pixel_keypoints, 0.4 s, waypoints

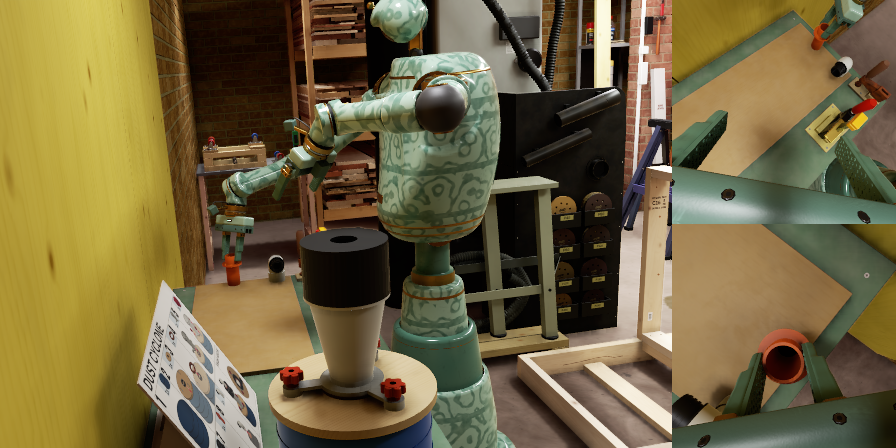R -312 97 1923, -9 100 -1, -86 -7 51, 37. L -94 -81 1525, -40 70 59, 68 -21 71, 110. Base. Camera 1436, -6 -97 -24

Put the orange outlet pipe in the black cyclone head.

R391414459392477460381476459 L479390500 B500500500
